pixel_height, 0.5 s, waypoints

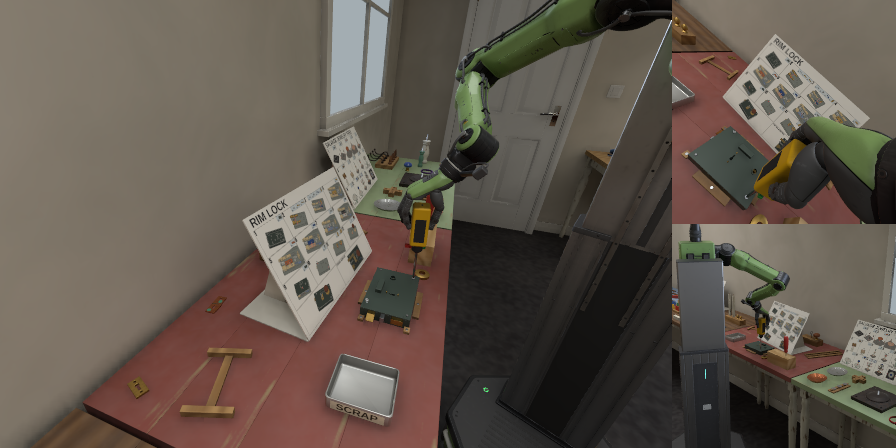R 222 351 702, 6 100 0, -98 6 20, 36, tips 17 21 124, 21 72 125, 4 73 126, -13 64 121. Base. Camera 550, 2 45 89, 100 -3 0

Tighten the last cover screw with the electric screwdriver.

R420220208500494500485t499532489i499478494m500488496r500503501 B500500500
